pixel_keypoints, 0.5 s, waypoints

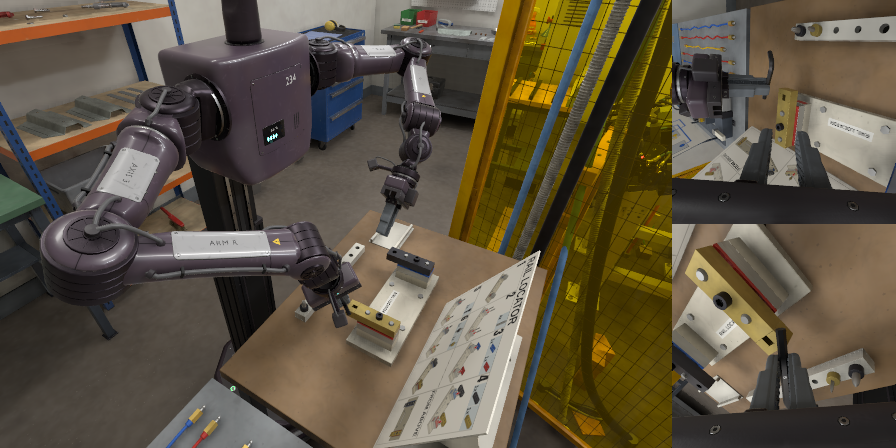R 14 173 840, 24 47 85, -88 47 -1, 8. L 113 14 881, -37 93 -5, 37 20 91, 22. Base. Camera 772, 0 -79 -61

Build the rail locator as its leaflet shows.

R514557521534569521527566531 L564439500 B500500500
